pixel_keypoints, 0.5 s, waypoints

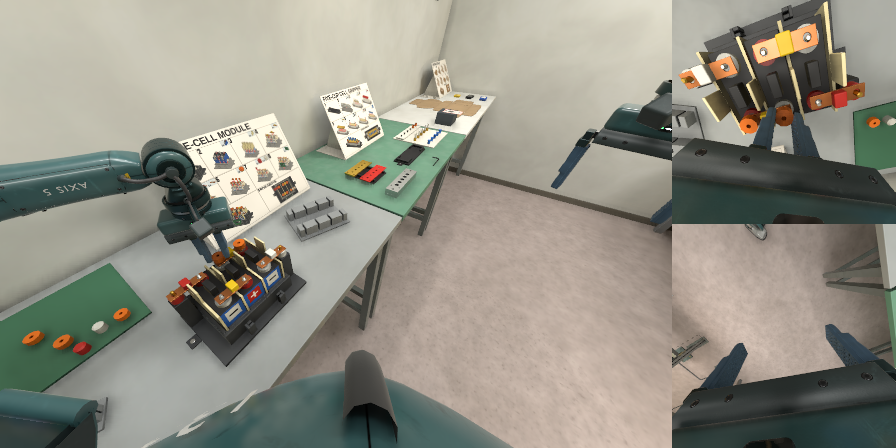R 427 -45 354, 1 76 65, -62 -51 59, 110. L -255 64 479, 0 75 66, -91 28 -31, 23. Base. Camera 496, 0 -75 -66

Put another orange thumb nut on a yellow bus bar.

R842334500 L356477501368545511393542492
